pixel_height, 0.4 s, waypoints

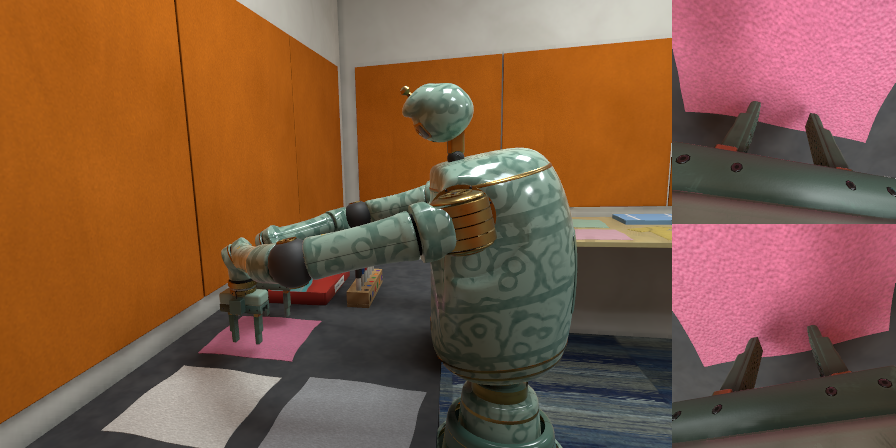R -192 459 1220, 0 100 1, -96 0 27, 53. L -242 456 1041, 0 100 1, 96 0 -28, 53. Base. Camera 493, -1 17 99, 100 5 0

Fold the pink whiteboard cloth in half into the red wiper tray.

R275317014500499500500 L246345015500499500500 B500500500
